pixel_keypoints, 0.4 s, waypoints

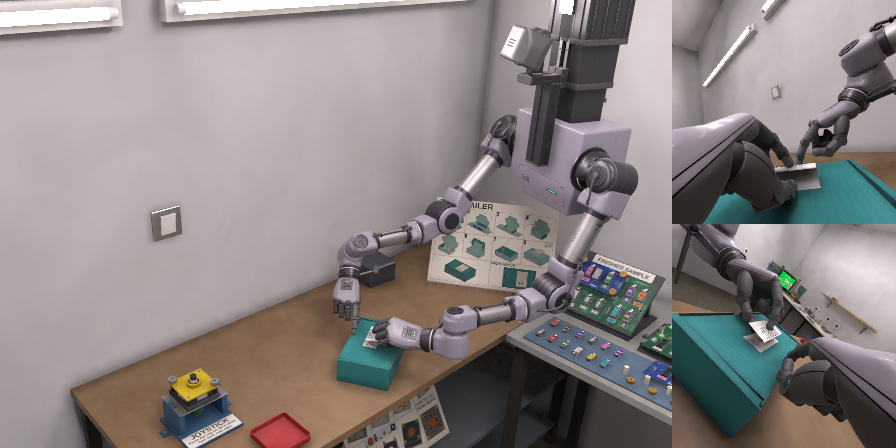R 44 300 1944, -4 99 17, -8 16 -98, 0, tips 32 78 95, 26 109 122, 5 40 64, -11 38 59, -27 36 54. L 122 313 1849, -61 35 71, 74 58 35, 5, tips 14 -32 124, 22 -61 125, 5 -44 74, -11 -40 66, -27 -38 60. Base. Camera 1119, 2 -91 -40

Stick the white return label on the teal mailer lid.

R525592497524649499524652499t500500500i497473505m500500500r500500501l500500500 L572651502547670502539661501t501501501i500499501m500500500r500500501l500500500 B500500500
